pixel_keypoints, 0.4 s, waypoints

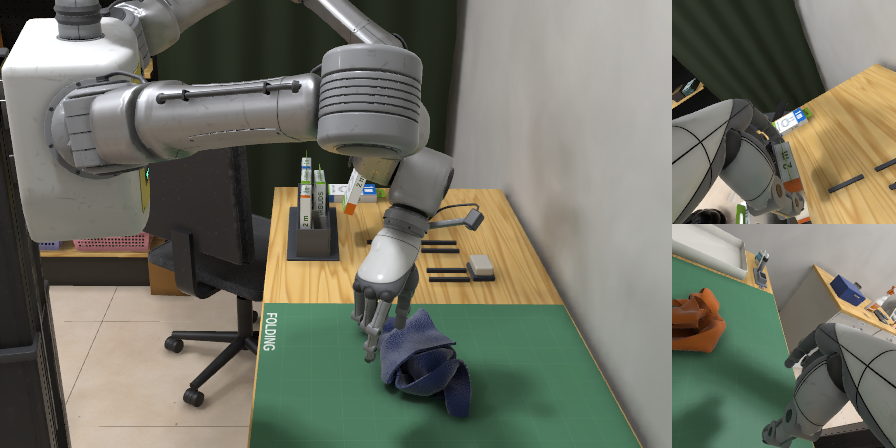R 72 158 1124, -3 91 42, -54 34 -77, 53, tips 11 4 134, 16 99 135, 7 47 80, -11 44 71. L 66 -152 1694, 8 89 46, 8 45 -89, 43, tips 12 -10 134, 16 -93 136, 7 -47 73, -11 -44 65. Base. Camera 1636, 2 -90 -43

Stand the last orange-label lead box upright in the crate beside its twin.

R555552500562648500537683500t500500500i500499500m500500500r500500500 L497312494502400498499387490t500496500i500505500m500500500r500500500 B500500500
